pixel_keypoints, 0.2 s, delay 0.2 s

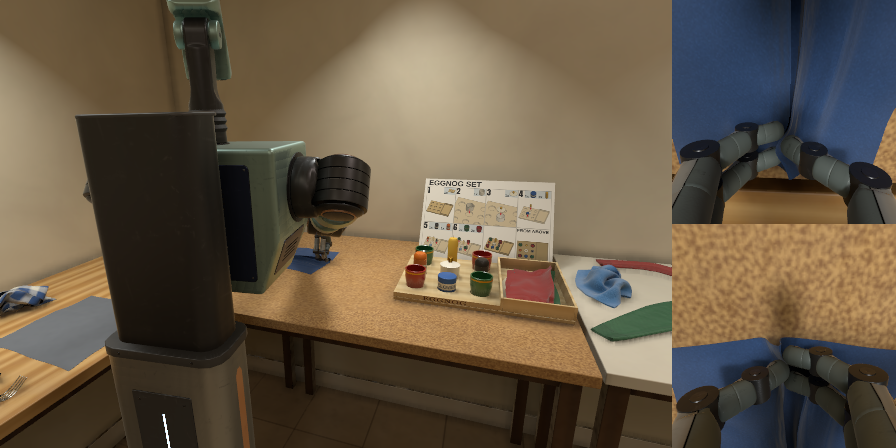R -42 120 1379, 0 96 26, -36 25 -90, 0, tips 0 -5 138, 12 8 142, -12 7 142. L -224 105 1449, 3 96 29, -36 29 -89, 0, tips 0 6 140, 12 -8 143, -12 -8 143. Base. Camera 510, -2 -96 -28

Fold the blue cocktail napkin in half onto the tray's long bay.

R487500500489547503485552496t500493505i500502504m500502503 L436494500437543497441538503t500505504i500498503m500498503 B500500500
